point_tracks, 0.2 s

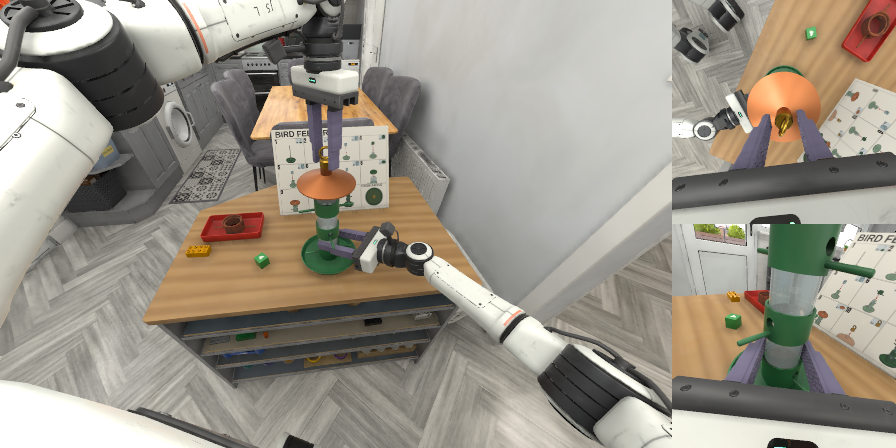R -22 43 656, -83 -14 54, 52 -57 64, 55. L -23 -141 492, 0 74 67, -70 -48 53, 41. Head 16 42. Camera 1264, 0 -74 -67
0: (364.3, 245.8, 0.591)
1: (320.4, 245.7, 0.632)
2: (334.1, 230.1, 0.680)
10: (322.7, 97.7, 0.412)
11: (315.7, 154.4, 0.509)
12: (334.3, 163.4, 0.476)
head: (0.272, 0.733)

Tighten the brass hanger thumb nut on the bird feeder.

0: (364.3, 245.8, 0.592)
1: (321.5, 244.6, 0.636)
2: (333.3, 231.3, 0.677)
10: (322.7, 98.3, 0.413)
11: (312.0, 157.2, 0.500)
12: (337.9, 161.2, 0.486)
